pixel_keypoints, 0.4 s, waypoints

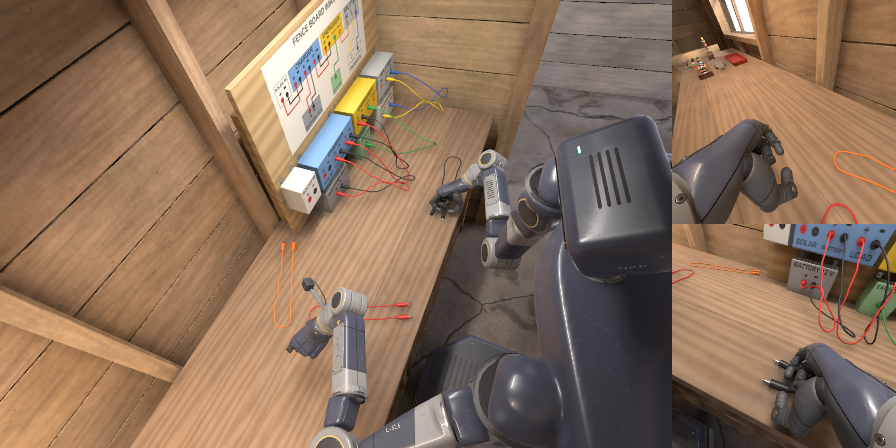R 388 -39 1241, -2 86 52, -91 -23 35, 10, tips 17 29 106, 18 65 108, 6 43 74, -10 40 66, -21 39 60. L -93 310 957, -17 29 94, 68 -66 32, 10, tips 18 -29 106, 17 -65 108, 7 -43 74, -10 -40 66, -21 -39 59. Base. Camera 1047, -16 -57 -81

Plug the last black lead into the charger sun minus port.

R614440504614487502603483505t500500500i500500500m500500500r500500499l501500500 L469666500471657501461673499t500500500i500500500m500500500r500500499l500500499 B500500500
